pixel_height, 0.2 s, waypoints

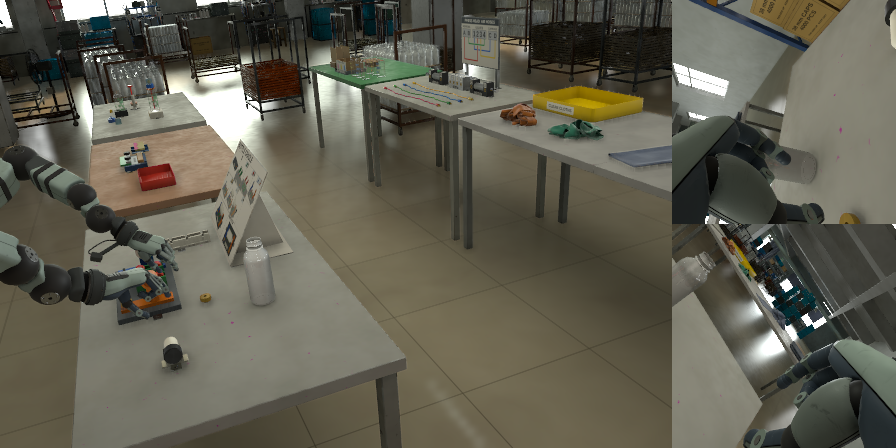R -411 563 988, 42 88 20, 71 -46 54, 28, tips 12 11 104, 13 67 105, 6 36 62, -8 34 55. L -495 650 1312, 31 93 19, -90 22 37, 27, tips 13 -12 104, 13 -67 105, 5 -36 63, -8 -34 56. Base. Camera 794, -4 40 92, 100 10 0

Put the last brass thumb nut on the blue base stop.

R155302231t500499500i500500500m500500500r500500500 L174271125495472507501t500501500i500500500m500500500r500500499 B500500500
